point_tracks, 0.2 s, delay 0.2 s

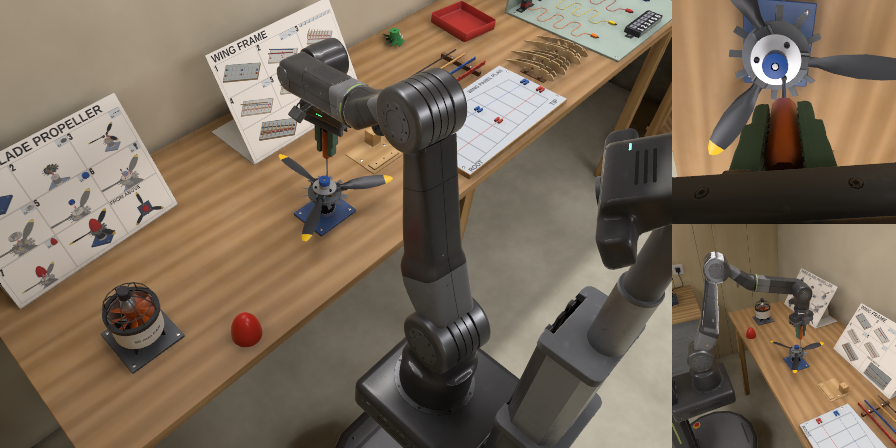R -21 -171 1324, 0 66 75, -80 -45 39, 20. Base. Camera 1068, 0 -67 -75
0: (325.1, 103.3, 1.234)
1: (332.7, 150.4, 1.316)
2: (318.5, 143.4, 1.332)
base: (0.000, 0.000, 0.000)

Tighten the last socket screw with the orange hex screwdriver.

0: (324.8, 103.8, 1.237)
1: (325.0, 150.4, 1.320)
2: (325.5, 144.6, 1.333)
